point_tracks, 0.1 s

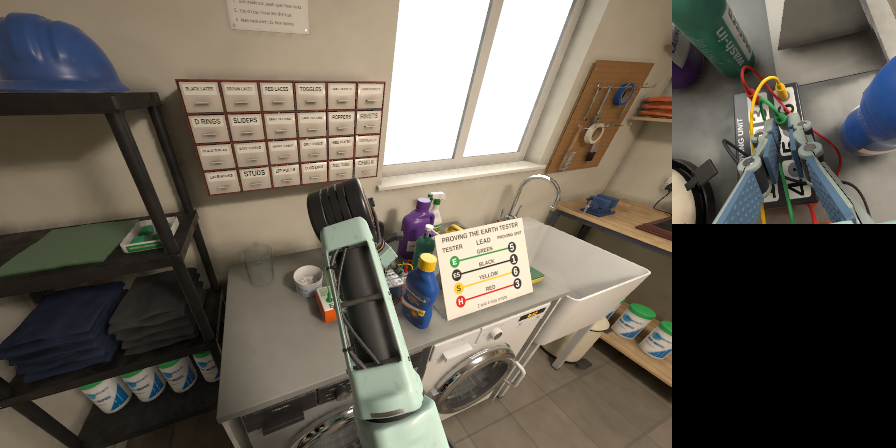R 234 177 886, 56 58 60, 39 46 -80, 11. Base. Camera 1605, 0 -87 -50
0: (383.3, 254.1, 0.815)
1: (394.7, 267.5, 0.899)
2: (399.6, 272.6, 0.874)
base: (0.000, 0.000, 0.000)

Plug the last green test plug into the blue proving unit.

0: (383.2, 255.0, 0.817)
1: (395.4, 269.2, 0.896)
2: (398.6, 272.5, 0.880)
